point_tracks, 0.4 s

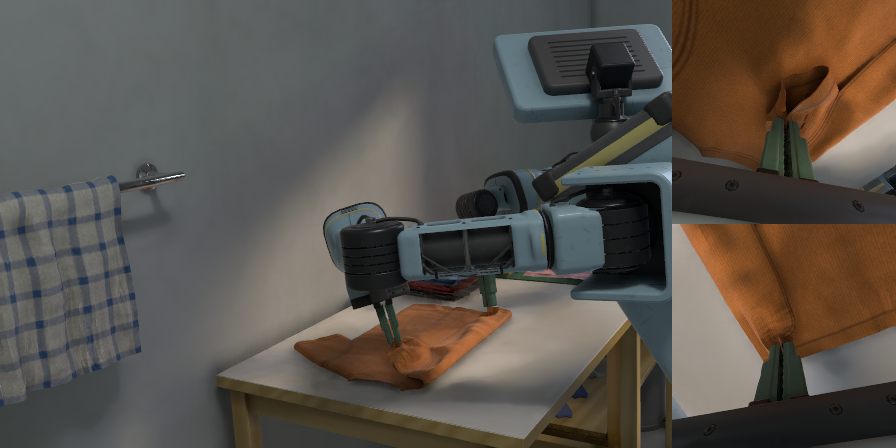R 334 167 1662, 12 99 -9, -62 14 77, 2. L 108 212 1445, 30 95 5, 95 -30 -8, 4. Base. Camera 1280, -7 -98 -18
0: (481.1, 245.3, 1.672)
1: (492.7, 299.7, 1.653)
2: (484.8, 300.4, 1.670)
10: (373.4, 274.9, 1.440)
11: (398.3, 333.4, 1.444)
12: (386.4, 337.0, 1.446)
base: (0.000, 0.000, 0.000)

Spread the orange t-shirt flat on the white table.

0: (480.2, 245.3, 1.690)
1: (490.2, 298.7, 1.657)
2: (483.5, 300.1, 1.679)
10: (365.0, 275.6, 1.454)
11: (393.8, 332.8, 1.446)
12: (381.3, 337.0, 1.454)
